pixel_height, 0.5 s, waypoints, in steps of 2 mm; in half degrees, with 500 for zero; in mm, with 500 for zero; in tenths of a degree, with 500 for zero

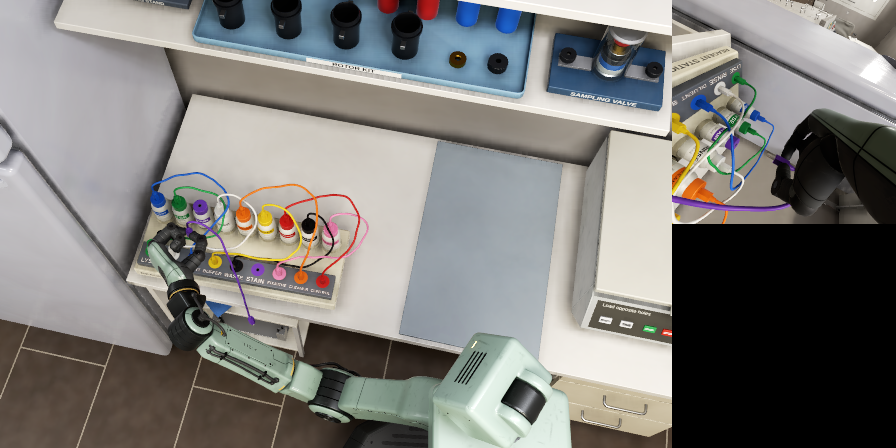R -346 1532 678, 36 23 91, -93 2 36, 0, tips 23 42 128, 25 68 130, 8 54 76, -14 52 67. Base. Camera 2530, -2 91 41, 100 2 0

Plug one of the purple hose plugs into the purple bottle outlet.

R191185490500498500500t503524486i504477483m500500500r500500500 B500500500
